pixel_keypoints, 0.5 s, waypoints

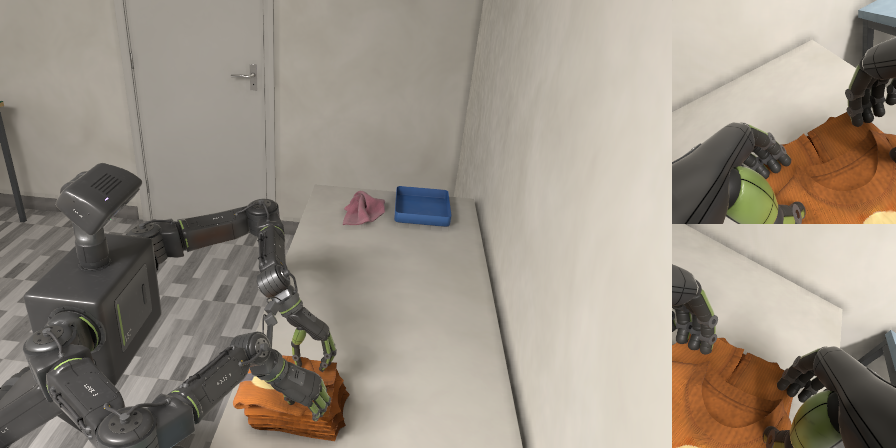R -71 397 1279, -2 74 67, 99 10 -8, 42, tips 14 18 124, 21 75 125, 4 76 125, -12 76 121, -28 78 109. L -61 339 1386, -8 97 24, -99 -10 8, 42, tips 15 -19 125, 21 -75 126, 4 -75 125, -13 -75 121, -28 -78 109. Base. Camera 1827, 4 -88 -47

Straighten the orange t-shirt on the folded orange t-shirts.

R467720502455763502479768502t501500500i500499500m500500500r500499500l500500500 L477641502460707502487711501t500500500i500501500m500501500r500500500l500501499
